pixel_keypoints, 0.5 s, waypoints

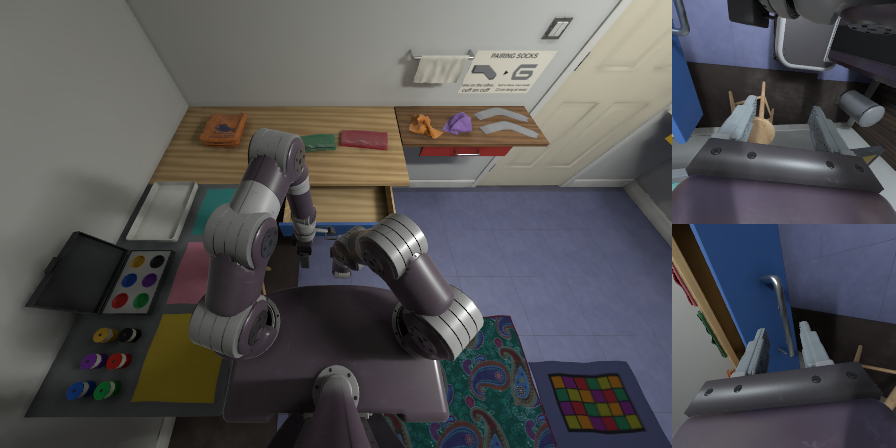R 23 83 1012, 0 -35 94, 0 94 35, 44. L -110 120 844, -5 68 73, -4 73 -68, 74. Base. Head 0 60. Camera 1662, 0 -50 -87

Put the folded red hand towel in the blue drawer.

R513515392512506429512534392 L469516500 B500500500
